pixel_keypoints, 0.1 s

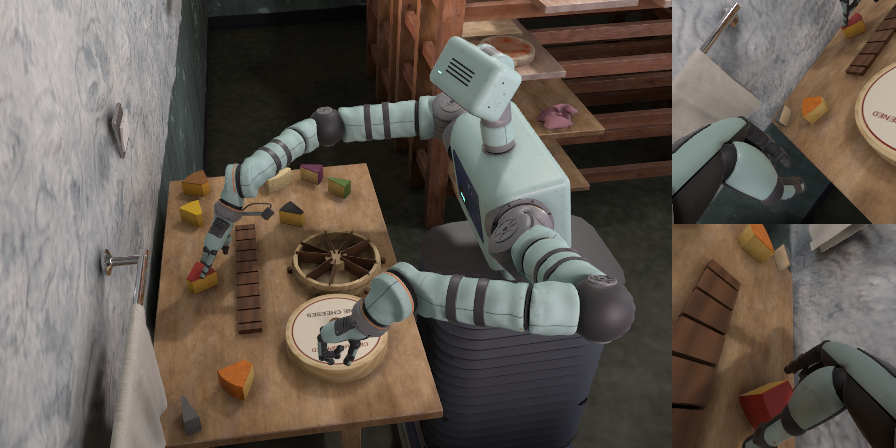R -275 88 1518, -21 69 69, -45 56 -70, 54, tips 13 -7 104, 12 83 106, 5 37 62. L 5 233 1156, 2 78 62, 100 0 -4, 6, tips 13 -26 105, 13 -53 105, 5 -37 62. Base. Camera 1098, -2 -78 -62

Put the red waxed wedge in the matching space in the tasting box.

R368511494372550494353575499t500500500i500502499m500500500 L500627500508701500495700500t500501500i500500500m500500500 B500500500
